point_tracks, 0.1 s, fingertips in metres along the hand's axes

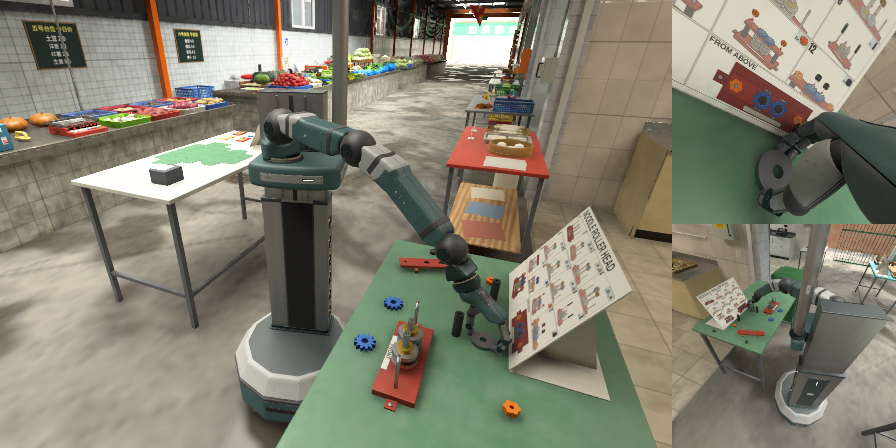R 360 278 895, -1 90 44, 69 32 -64, 49, tips 16 15 124, 24 79 125, 6 79 125. Base. Camera 652, 1 -90 -44
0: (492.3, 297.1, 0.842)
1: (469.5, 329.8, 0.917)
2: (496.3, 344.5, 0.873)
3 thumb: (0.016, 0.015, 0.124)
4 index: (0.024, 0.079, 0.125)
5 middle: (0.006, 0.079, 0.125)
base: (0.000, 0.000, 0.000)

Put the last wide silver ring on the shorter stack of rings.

0: (494.1, 290.5, 0.834)
1: (473.7, 325.5, 0.904)
2: (494.9, 336.9, 0.870)
3 thumb: (0.017, 0.040, 0.119)
4 index: (0.023, 0.066, 0.123)
5 middle: (0.006, 0.065, 0.122)
